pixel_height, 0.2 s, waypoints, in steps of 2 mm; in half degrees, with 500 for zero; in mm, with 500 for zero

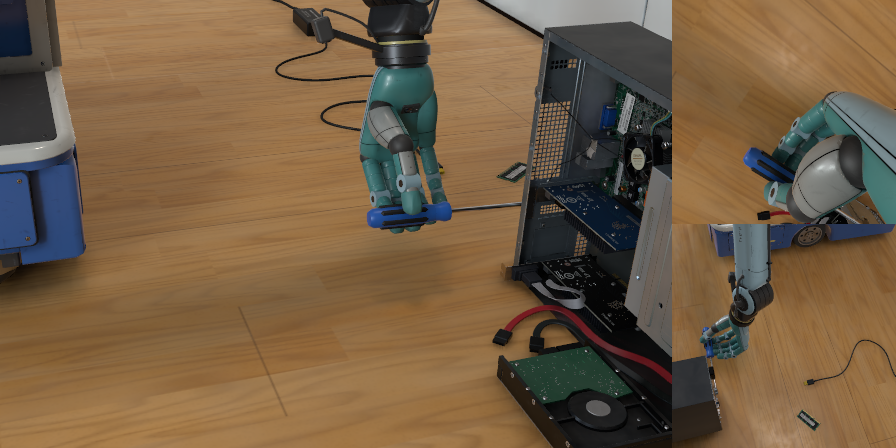R 90 478 927, 24 57 -78, -18 82 54, 21, tips 18 37 148, 25 75 149, 5 76 149, -14 72 145, -32 73 130. Camera 573, 1 47 88, 100 -3 0

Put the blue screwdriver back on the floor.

R407204051507498507485t499520494i499488496m500494498r500498499l500500500
